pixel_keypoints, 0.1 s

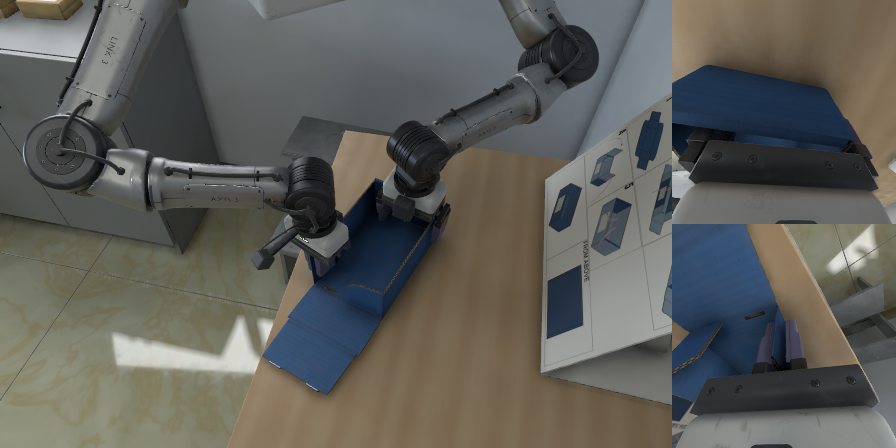R -25 65 862, 8 66 75, -75 -46 48, 9. L 137 -6 913, 6 61 79, 85 38 -36, 94. Camera 733, -4 -65 -76

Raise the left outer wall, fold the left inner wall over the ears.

R475492497486567499478557495 L582419514606503513550467514
